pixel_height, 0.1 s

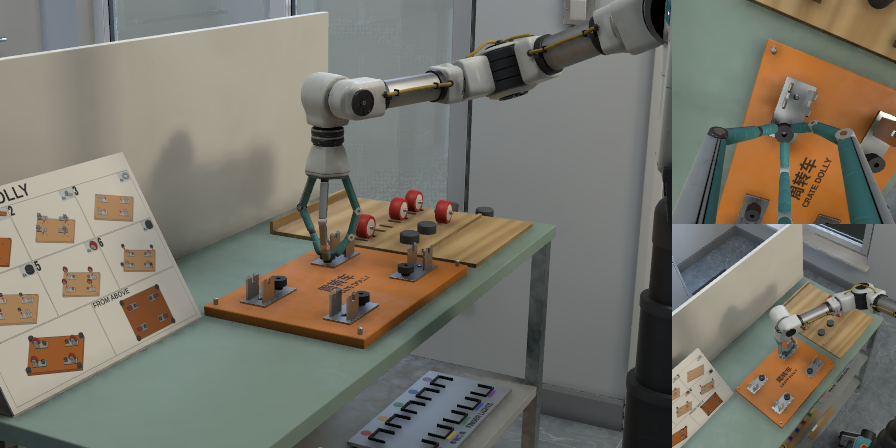R -13 593 1902, 0 100 0, 78 0 -63, 22, tips 0 -17 198, 15 10 199, -15 10 199. Base. Camera 636, 0 27 96, 100 0 0

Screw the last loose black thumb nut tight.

R327251040500524500485t500520493i474483488m527483487 B500500500
